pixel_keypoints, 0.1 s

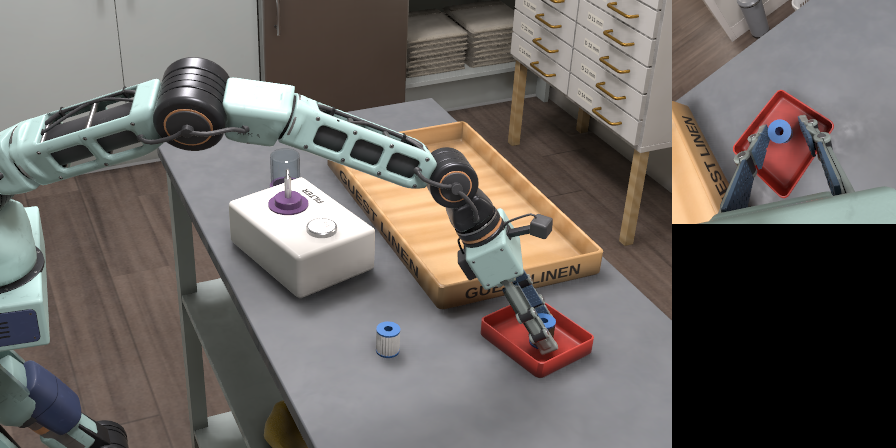R 297 148 1540, 52 75 41, -9 52 -85, 52. Base. Camera 974, 0 -85 -53

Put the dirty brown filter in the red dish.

R664524485701596486704640485
